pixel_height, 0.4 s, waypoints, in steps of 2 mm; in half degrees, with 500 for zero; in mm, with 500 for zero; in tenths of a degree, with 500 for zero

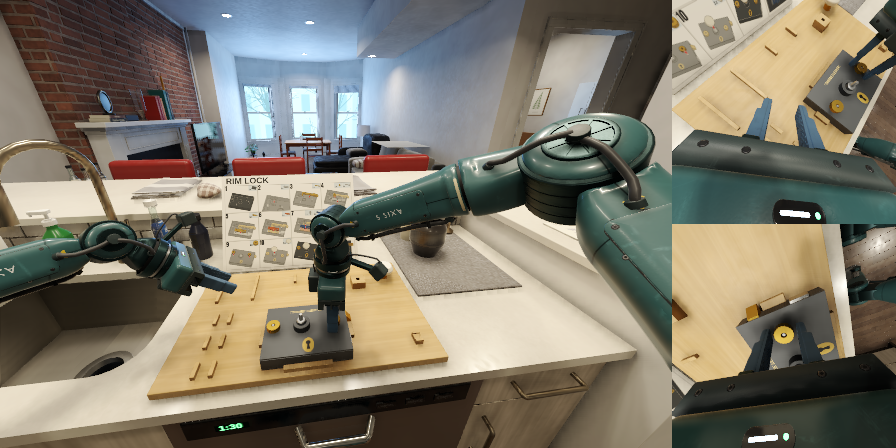R -6 380 371, 0 100 0, -4 0 -100, 34. L -233 325 416, 59 69 42, 59 0 -81, 34. Base. Camera 1358, 0 41 91, 100 0 0

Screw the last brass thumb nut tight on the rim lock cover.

R333317489500403500500 L226281517
